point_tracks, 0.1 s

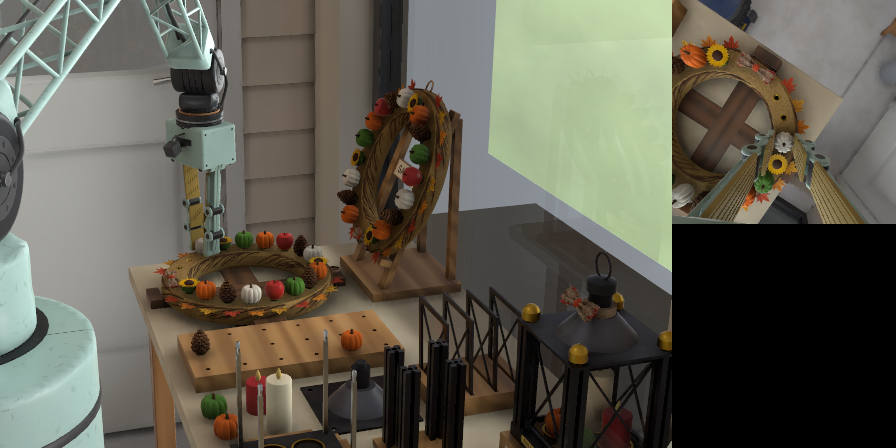R -259 32 2201, -1 94 34, -69 -25 68, 35. Base. Camera 858, 1 -94 -35
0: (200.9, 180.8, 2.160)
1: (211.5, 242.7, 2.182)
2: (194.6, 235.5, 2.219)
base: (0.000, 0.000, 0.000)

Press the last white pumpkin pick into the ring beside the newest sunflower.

0: (201.8, 183.5, 2.161)
1: (214.6, 246.3, 2.178)
2: (193.4, 237.1, 2.225)
